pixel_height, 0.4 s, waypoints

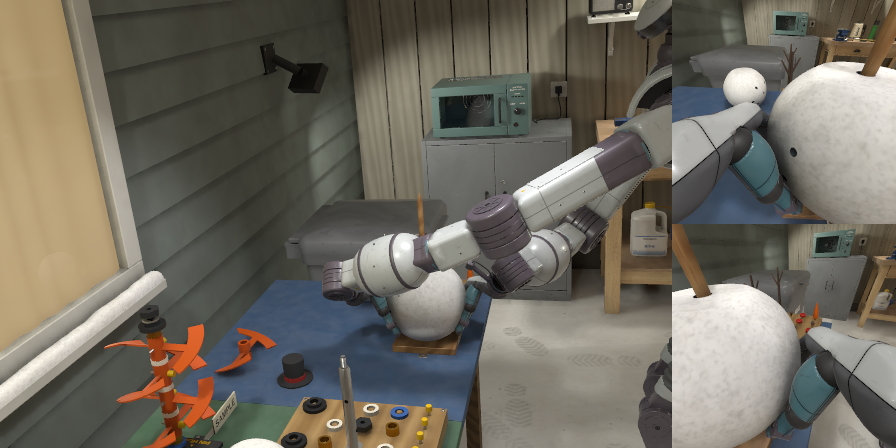R 244 878 1732, -54 84 6, 15 2 99, 102, tips 18 -3 153, 28 120 154, 6 118 154. L 71 875 1747, 54 84 -2, -1 -2 -100, 102, tips 18 3 153, 27 -121 154, 5 -118 155. Base. Camera 914, -3 32 95, 99 10 0

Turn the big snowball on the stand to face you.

R454314043500499501488t507501500i503498501m500500500 L397317044500500500488t505498500i504503501m501500500 B500500500
